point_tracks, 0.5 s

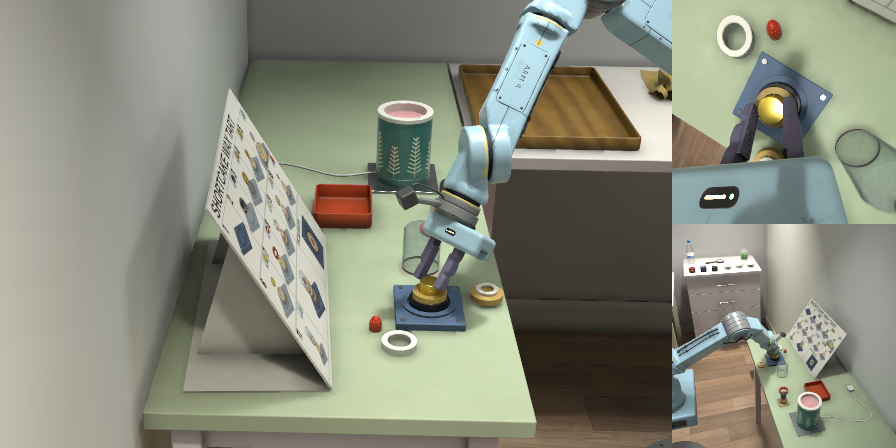R 129 71 1455, -45 89 3, -64 -35 68, 30. Camera 782, 1 -89 -46
0: (460.8, 198.2, 1.452)
1: (435.6, 278.2, 1.438)
2: (411.7, 265.3, 1.472)

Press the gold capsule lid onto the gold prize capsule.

0: (459.3, 205.2, 1.456)
1: (433.2, 284.4, 1.446)
2: (412.1, 272.8, 1.476)
